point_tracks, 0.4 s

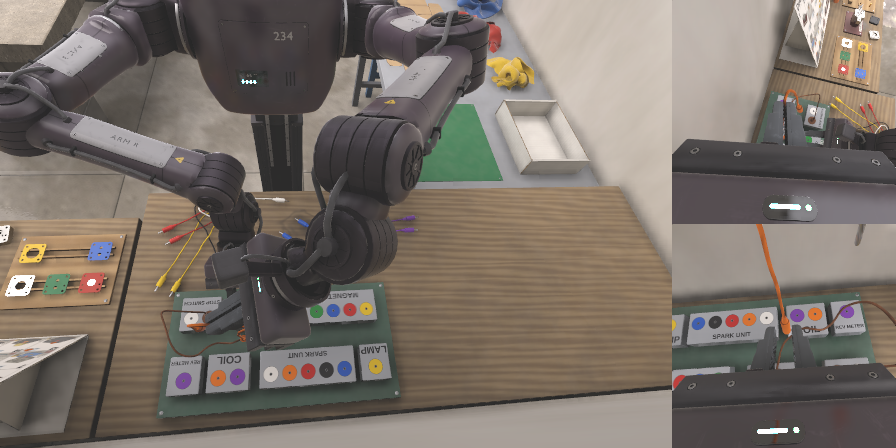R -177 178 659, -1 96 27, -99 3 -12, 18. L -140 116 411, -74 48 47, -25 -85 46, 2. Base. Camera 1722, 9 -49 -87
0: (237.3, 257.6, 0.626)
1: (251.9, 315.9, 0.661)
2: (231.6, 317.1, 0.657)
10: (285.5, 280.7, 0.354)
11: (216.5, 311.9, 0.416)
12: (218.2, 330.2, 0.406)
base: (0.000, 0.000, 0.000)

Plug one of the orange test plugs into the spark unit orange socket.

0: (252.2, 261.8, 0.632)
1: (266.0, 319.5, 0.667)
2: (246.0, 320.7, 0.663)
10: (286.4, 281.5, 0.353)
11: (217.0, 313.7, 0.414)
12: (218.6, 330.3, 0.405)
